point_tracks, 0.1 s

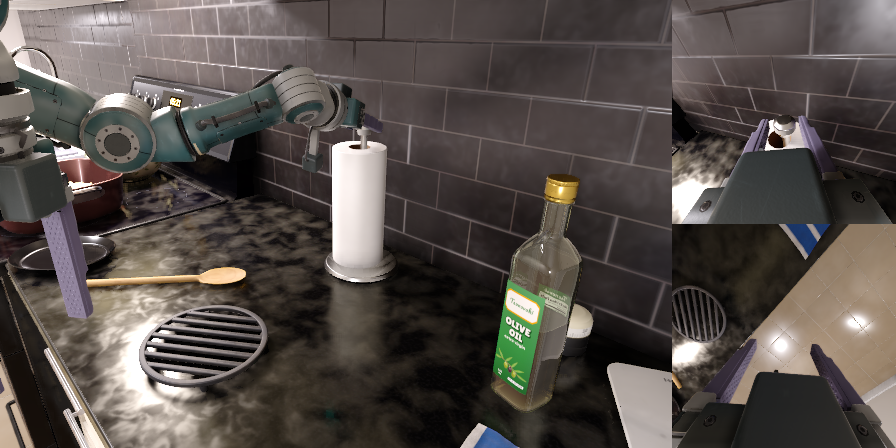R -218 82 333, 0 92 39, -16 39 -91, 80. L 47 -172 801, 42 -3 91, 90 17 -41, 43. Camera 436, 0 -92 -39
0: (-15.1, 177.3, 0.286)
1: (80.9, 298.4, 0.378)
2: (-24.9, 384.0, 0.288)
10: (332.8, 111.1, 0.692)
11: (378.9, 126.0, 0.788)
12: (345.6, 123.0, 0.814)

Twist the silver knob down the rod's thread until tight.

0: (-15.1, 177.7, 0.286)
1: (80.9, 298.6, 0.378)
2: (-24.9, 384.3, 0.288)
10: (339.0, 110.6, 0.687)
11: (373.4, 124.4, 0.793)
12: (350.3, 122.7, 0.807)
